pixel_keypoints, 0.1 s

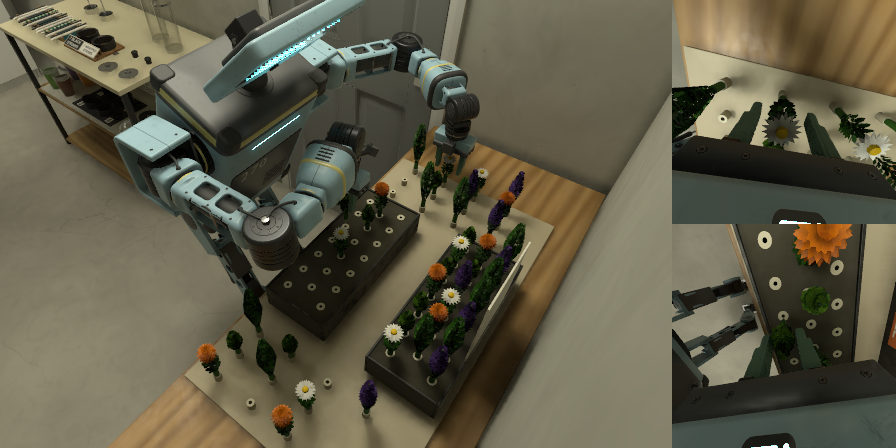R 24 -53 1174, 0 67 75, 80 45 -40, 32. L 344 -177 1384, 1 66 75, 79 45 -41, 60. Base. Camera 1014, -1 -67 -75

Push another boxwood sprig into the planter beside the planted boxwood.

R509418503501464502514475504 L618365499618418504603407495 B500500500
